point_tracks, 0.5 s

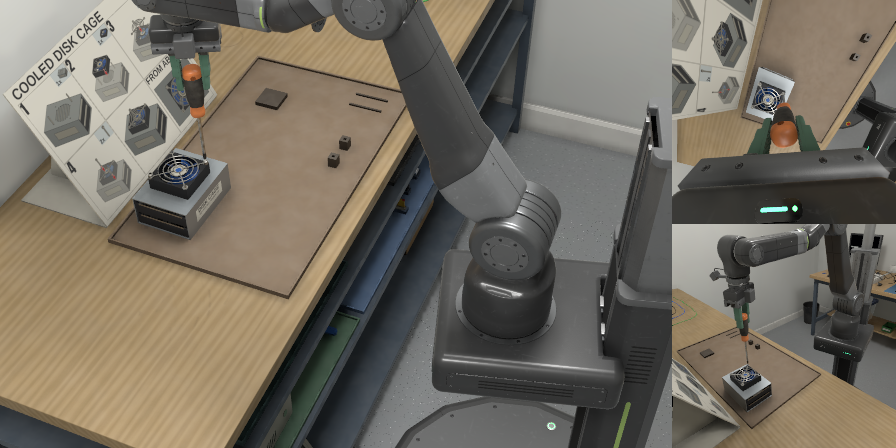R -240 -240 1730, 3 71 70, 100 -5 0, 33. Base. Camera 1317, -3 -71 -70
0: (182.7, 19.9, 1.646)
1: (176.5, 81.1, 1.730)
2: (207.8, 79.7, 1.730)
base: (0.000, 0.000, 0.000)

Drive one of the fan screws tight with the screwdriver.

0: (182.6, 18.9, 1.647)
1: (189.2, 82.9, 1.725)
2: (195.2, 76.2, 1.738)
